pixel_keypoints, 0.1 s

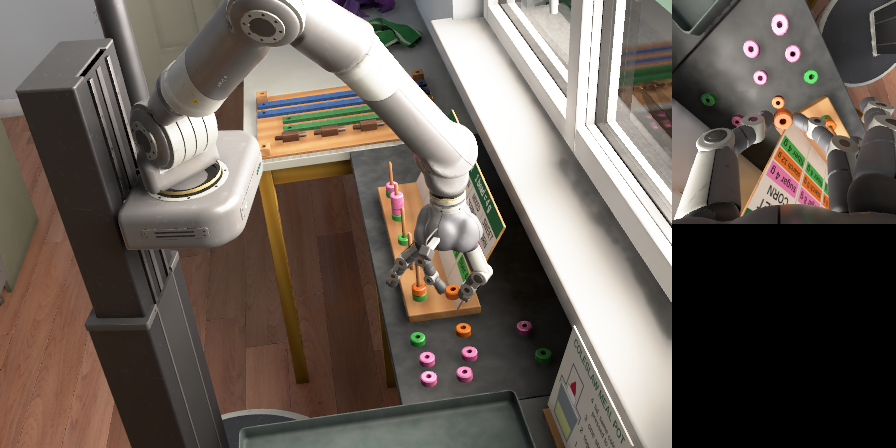R 207 111 1502, 11 82 56, -83 -23 50, 24, tips 0 -26 176, 30 105 171, 0 21 178, -30 108 170. Camera 1083, -11 -82 -56

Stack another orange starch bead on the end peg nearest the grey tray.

R592479519602565520589557516t500506498i500492504m500491497r500493504
